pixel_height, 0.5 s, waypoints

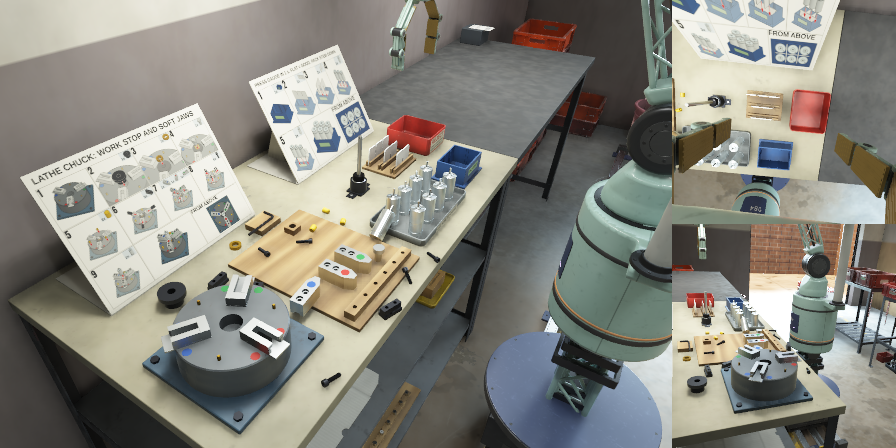R 218 409 1344, 0 100 0, 58 0 81, 172. Base. Camera 701, 0 58 81, 100 -1 0

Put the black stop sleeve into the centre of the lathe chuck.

R385078273500532500425 B500500500
